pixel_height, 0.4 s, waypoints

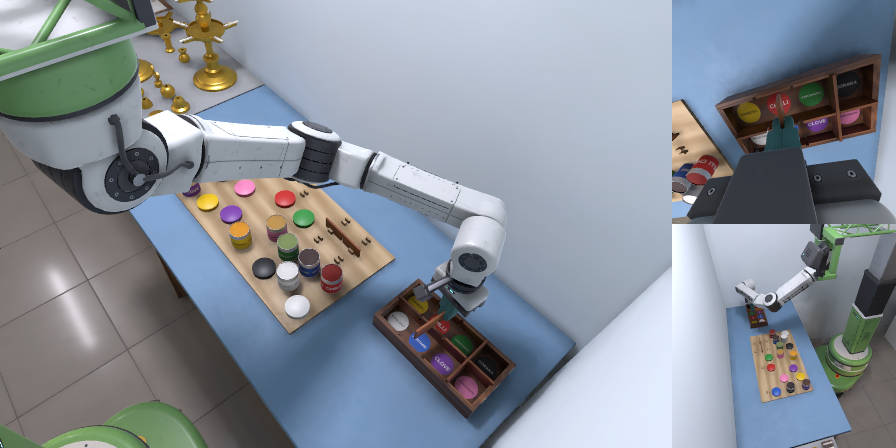R 249 831 445, 0 100 0, 57 0 -83, 4. Base. Camera 935, 2 78 63, 100 -3 0

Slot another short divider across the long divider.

R453322091500488499496
